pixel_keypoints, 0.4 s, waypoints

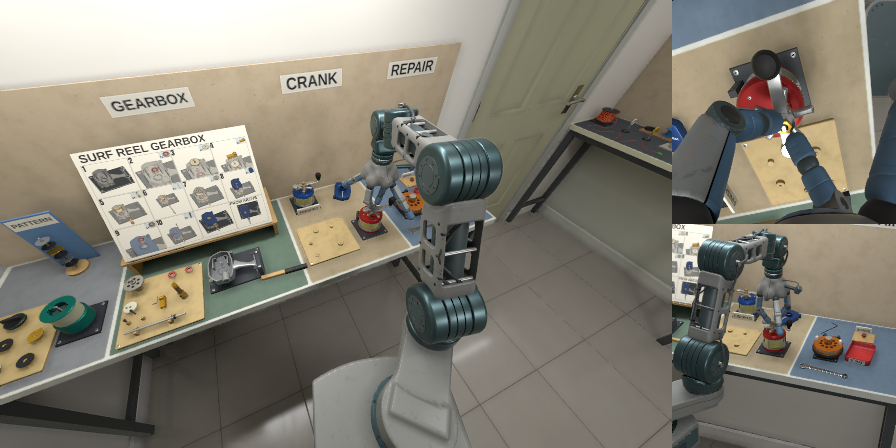R 128 -69 801, 0 69 72, -63 56 -54, 11, tips 0 -14 157, 124 0 138, 0 15 158, -124 0 138. Camera 667, 0 -69 -72

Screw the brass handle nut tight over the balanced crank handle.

R543422502540465497536470505t500504499i500500501m500492498r500500500
